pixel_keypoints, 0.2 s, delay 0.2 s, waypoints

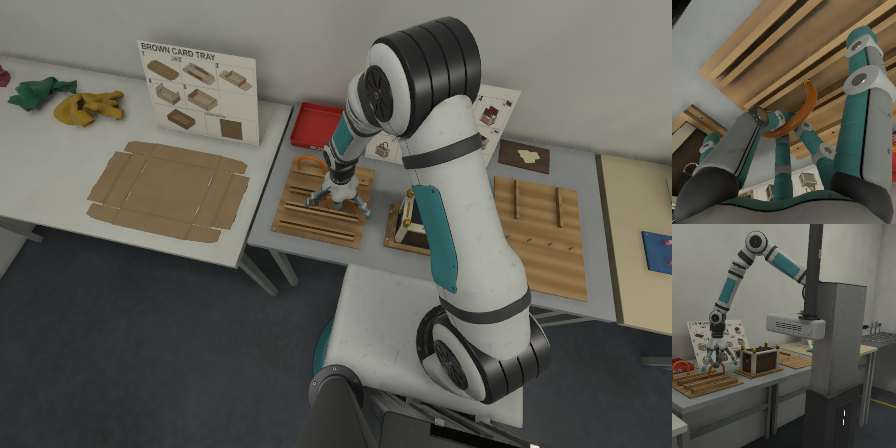R 13 -70 962, 0 39 92, 22 -90 38, 0, tips 0 -3 144, 96 -31 142, 6 4 146, -6 4 147, -97 -31 141. Base. Camera 937, 0 -39 -92

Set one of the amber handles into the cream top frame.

R504427468501468466505448478t500525479i494503503m482479479r519478477l505501503
